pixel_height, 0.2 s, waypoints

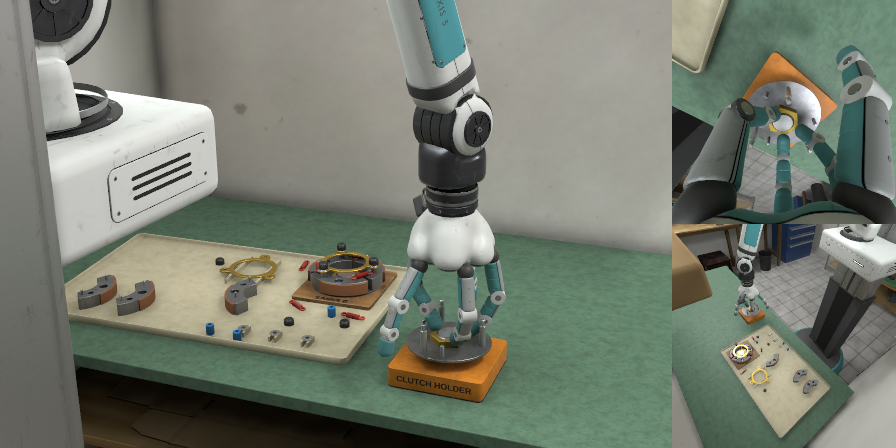R 122 603 1199, 0 100 0, 78 0 -63, 28, tips 0 -20 145, 90 -29 145, 13 19 145, -14 19 146, -89 -29 145. Base. Camera 667, -1 37 93, 100 2 0

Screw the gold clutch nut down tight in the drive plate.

R448328059500501501485t500519489i499500500m490485491r512485490l500500500 B500500500
